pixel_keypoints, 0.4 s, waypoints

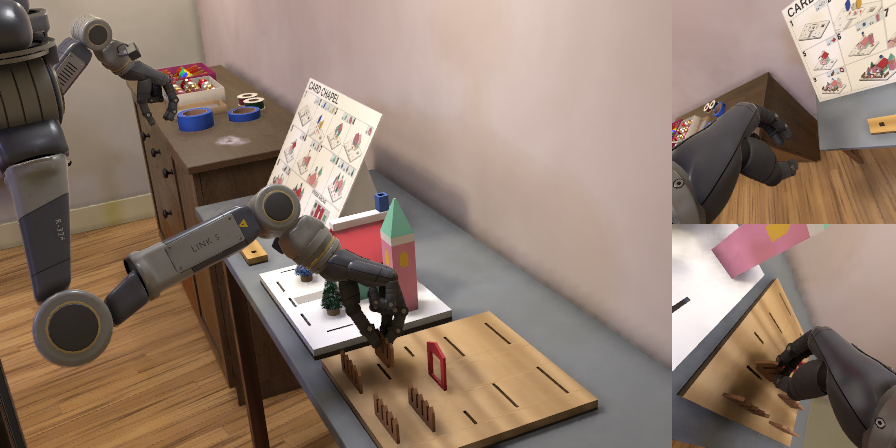R 64 160 1102, 25 97 -6, 93 -22 30, 0, tips 15 39 124, 24 53 125, 6 54 125, -10 42 57, -22 41 52. L -393 -238 1728, 9 92 39, -69 34 -64, 28, tips 15 -25 124, 24 -68 125, 6 -68 125, -10 -40 66, -21 -39 59. Base. Camera 635, -9 -92 -39

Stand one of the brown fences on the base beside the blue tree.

R521530496t501508497i499495498m500497498r500501500l500500500 L315260500316343501332337499t500499500i500501500m500501500r500500500l500500500 B500500500
